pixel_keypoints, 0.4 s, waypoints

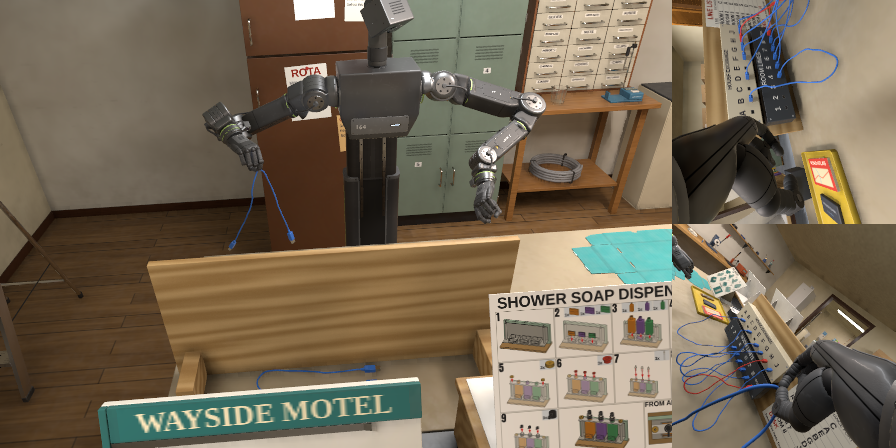R -223 -147 1430, 27 93 24, 62 2 -78, 0, tips 14 34 92, 16 44 92, 5 38 53, -9 36 47, -18 36 42. L 476 -10 1517, 53 84 -9, 72 -40 57, 15, tips 14 -20 91, 14 -59 92, 5 -36 63, -8 -34 55, -18 -33 50. Base. Camera 1019, -4 -84 -54

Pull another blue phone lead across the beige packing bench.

R408345495422407494426405494t505521483i505481484m500500500r500500500l501499501 L634444500t500500500i500501500m500500499r500500500l500500500 B500500500
